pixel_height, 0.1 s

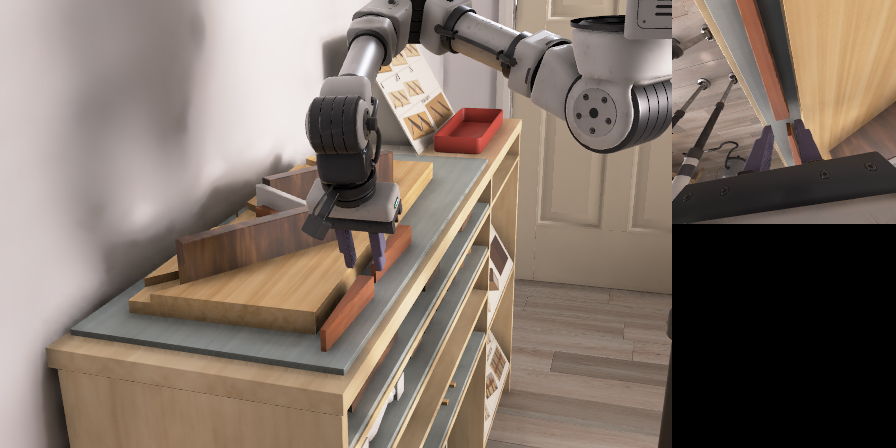R 26 412 1032, 14 91 38, -94 0 33, 30. Base. Camera 477, -1 33 94, 100 3 0

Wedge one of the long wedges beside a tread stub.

R364261060500500500500 B500500500
